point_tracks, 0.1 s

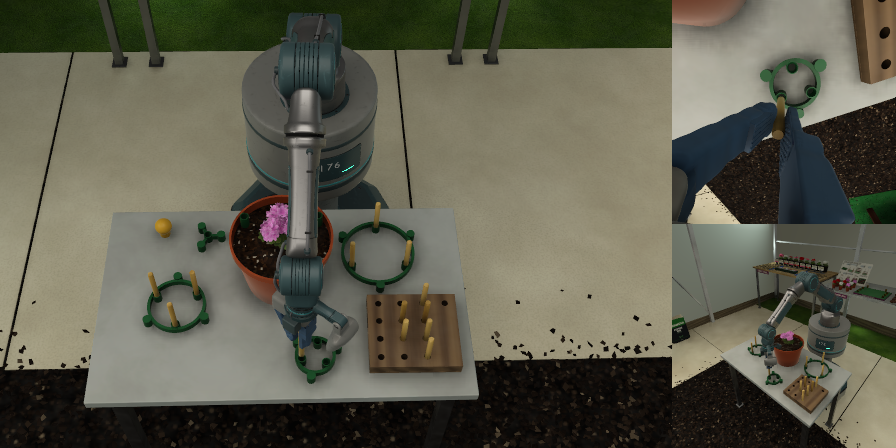R -67 237 1719, -2 58 82, 81 48 -32, 10. Base. Camera 1657, 2 -58 -82
0: (301.7, 309.0, 1.621)
1: (296.7, 333.8, 1.724)
2: (308.4, 341.5, 1.715)
base: (0.000, 0.000, 0.000)

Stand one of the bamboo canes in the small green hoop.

0: (301.5, 309.6, 1.624)
1: (298.4, 335.6, 1.725)
2: (306.3, 340.8, 1.718)
